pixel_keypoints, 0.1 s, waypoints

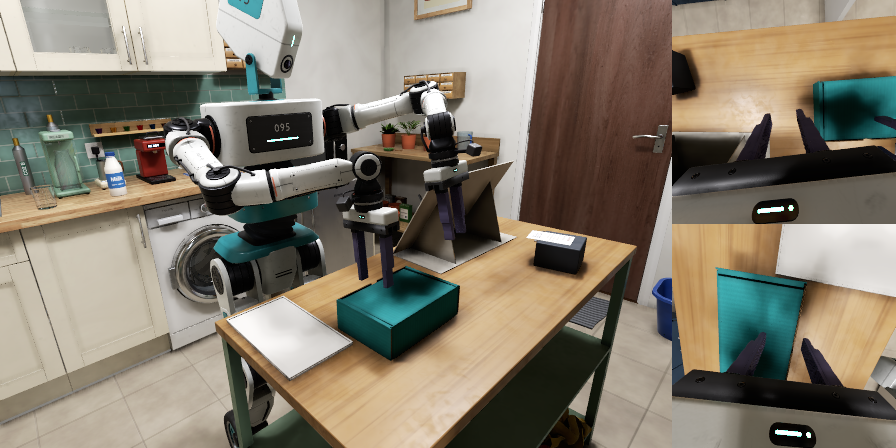R 91 124 886, 11 96 25, -67 -11 74, 66. L 295 19 952, 20 96 20, -70 28 -66, 46. Base. Camera 504, -4 -95 -32

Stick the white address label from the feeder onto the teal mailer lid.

R514495386552566419513579377 L657421568670491551660485570 B500500500
